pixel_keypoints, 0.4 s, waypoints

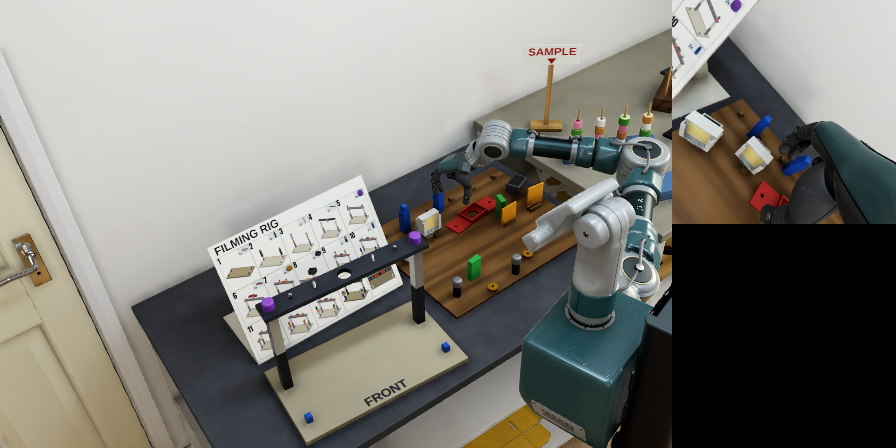R 295 -75 1863, 8 76 64, -76 -36 53, 64, tips 15 7 124, 24 86 125, 6 86 125, -10 40 66, -22 40 59. Base. Camera 2085, -11 -76 -64

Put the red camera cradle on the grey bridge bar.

R636414569648477565622456569t500500500i500500500m500501500r500500500l500500499
